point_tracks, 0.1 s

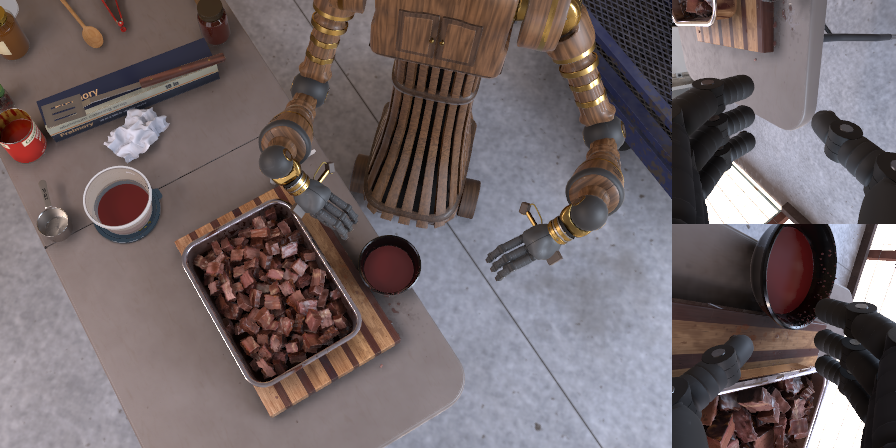R 9 3 1987, 61 61 51, 58 8 -81, 43, tips 0 -31 145, 23 30 147, 0 29 147, -23 30 147. L 377 95 1891, -67 51 54, 62 -1 78, 40, tips 0 29 145, 23 -29 146, 0 -28 147, -23 -28 147. Camera 2868, -1 -37 -93
0: (306.9, 192.8, 1.926)
1: (331.1, 223.3, 2.012)
2: (346.5, 225.6, 1.962)
3: (0.000, -0.031, 0.145)
4: (0.023, 0.030, 0.147)
5: (0.000, 0.029, 0.147)
6: (-0.023, 0.030, 0.147)
10: (545.0, 238.7, 1.826)
11: (508.3, 264.5, 1.914)
12: (495.9, 265.8, 1.867)
13: (0.000, 0.029, 0.145)
14: (0.023, -0.029, 0.146)
15: (0.000, -0.028, 0.147)
16: (-0.023, -0.028, 0.147)

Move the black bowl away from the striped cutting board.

0: (324.4, 200.0, 1.953)
1: (347.1, 231.4, 2.037)
2: (361.9, 234.6, 1.984)
3: (0.000, -0.032, 0.145)
4: (0.023, 0.030, 0.146)
5: (0.000, 0.029, 0.146)
10: (545.0, 238.7, 1.826)
11: (508.3, 264.5, 1.914)
12: (495.8, 265.8, 1.867)
13: (0.000, 0.030, 0.145)
